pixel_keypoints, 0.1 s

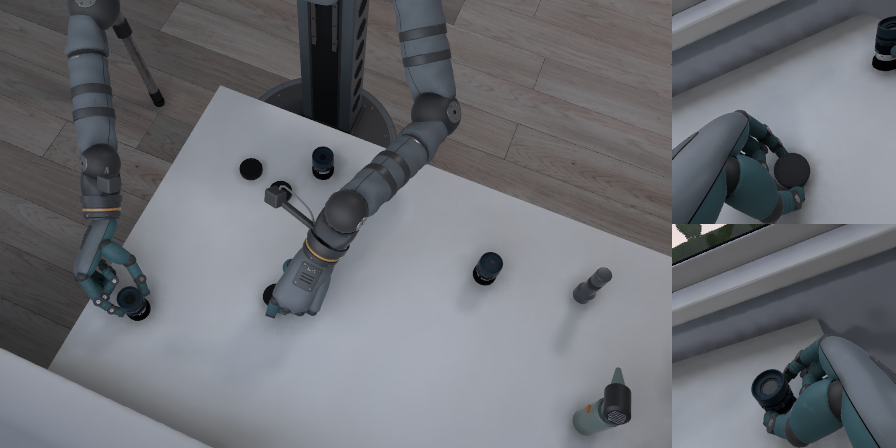R -331 122 1107, 57 77 29, -71 64 -29, 20, tips 16 21 124, 15 69 126, 7 45 63, -10 43 56, -22 41 51. L -95 119 1139, -30 28 91, 37 -85 38, 22, tips 16 -21 124, 15 -72 125, 7 -45 63, -10 -43 56, -22 -42 51. Camera 1105, 1 -41 -91

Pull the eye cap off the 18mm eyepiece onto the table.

R243526500305598500283626499t500499500i500501500m500500500r500500500l500500501 L460583501447589501437623501t501501500i500499500m500500500r500501500l501501501
